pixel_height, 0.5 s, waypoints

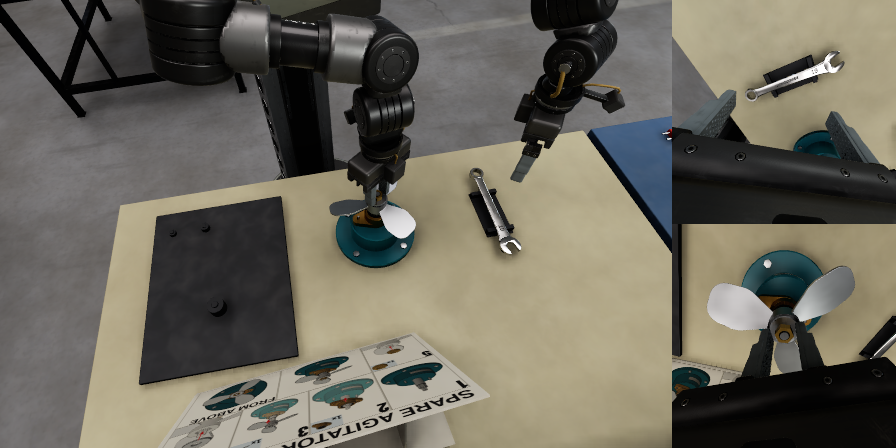R 48 590 435, 0 100 0, 71 0 70, 28. L 329 554 492, 0 100 0, -44 0 -90, 110. Camera 732, -4 85 53, 100 5 0

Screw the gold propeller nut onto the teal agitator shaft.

R377192142500409500500 L524151178
